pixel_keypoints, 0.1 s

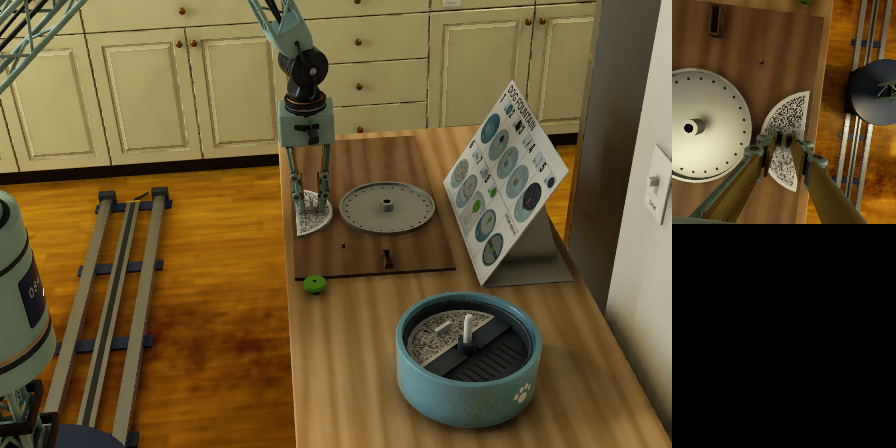R -57 -52 1961, 4 83 55, -100 6 -3, 30. Base. Camera 1079, -3 -83 -55

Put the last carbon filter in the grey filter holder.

R472396500479465500471466500 B500500500
